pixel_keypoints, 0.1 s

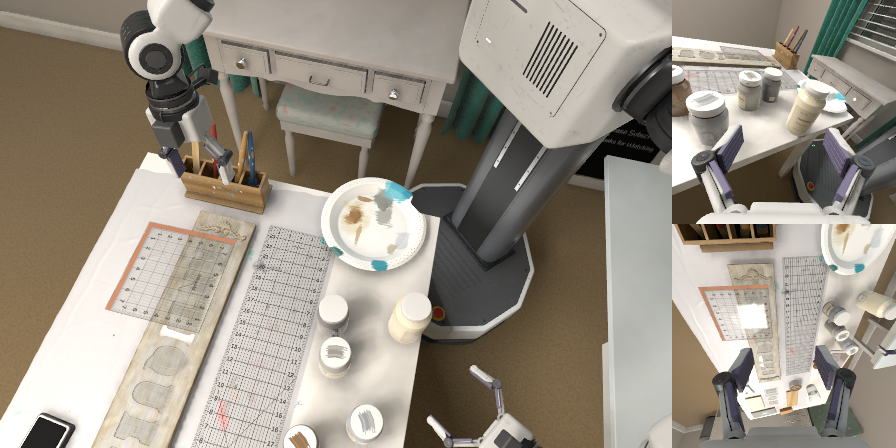R -214 -82 762, 8 66 75, 96 14 -23, 76. L 191 282 791, -65 -51 57, 69 -71 14, 96. Camera 961, 3 -46 -89

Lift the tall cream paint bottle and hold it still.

R347364483343434495396454500 L675823561644703544597769534
